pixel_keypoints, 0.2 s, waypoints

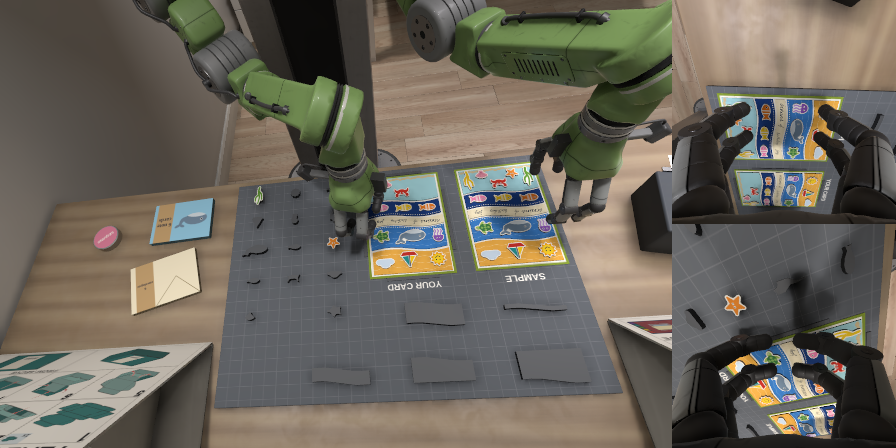R 53 -11 656, 24 48 84, 29 -86 42, 19, tips 18 -19 130, 18 17 130, -18 16 130, -18 -16 130. L 353 -53 580, 15 46 88, 3 88 -47, 76, tips 18 46 147, 18 -46 147, -18 -46 147, -18 46 147. Base. Camera 1415, -15 -46 -88

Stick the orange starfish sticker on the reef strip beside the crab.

R502449490518514495517489495t500502501i500500501m500501501r500498501 L753375500728490498708411502t500500500i500499500m500499500r500500500 B500500500
